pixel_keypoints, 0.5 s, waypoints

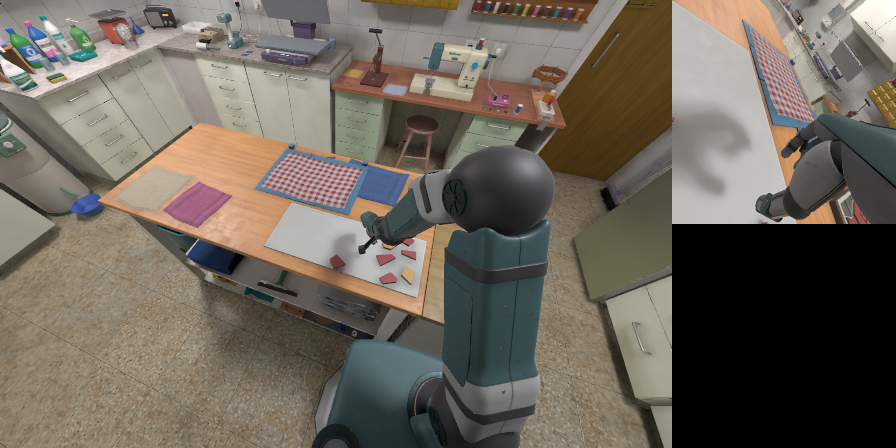R 118 33 846, 12 48 87, -34 -80 49, 36, tips 15 12 125, 15 82 125, 6 44 74. Base. Head 19 53. Camera 772, 0 -60 -80

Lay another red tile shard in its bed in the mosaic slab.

R501517474508555469498533476t500499500i500500500m500500500 B500500500
